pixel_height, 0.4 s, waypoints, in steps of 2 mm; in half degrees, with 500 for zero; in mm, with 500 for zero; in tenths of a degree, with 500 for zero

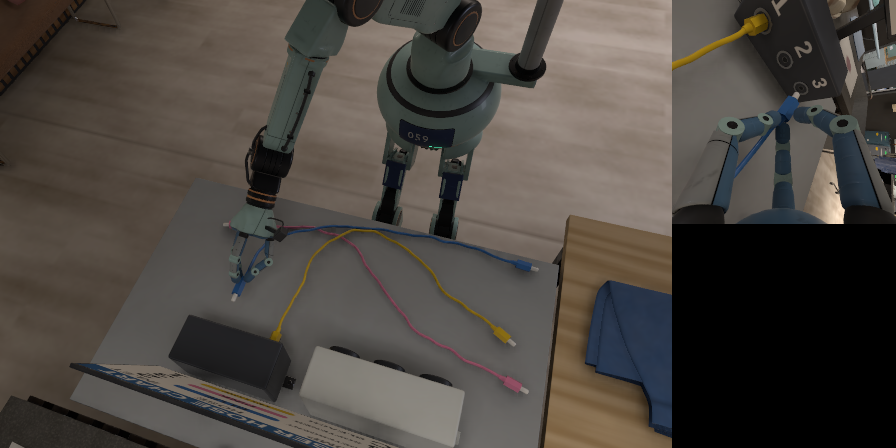R -259 923 443, -31 58 -76, -91 -41 6, 13, tips 0 -13 146, 19 11 146, -9 3 147. Base. Camera 1864, -6 85 52, 100 7 0

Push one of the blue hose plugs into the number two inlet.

R254300456499497499487t500513493i500499500m515484488 B500500500
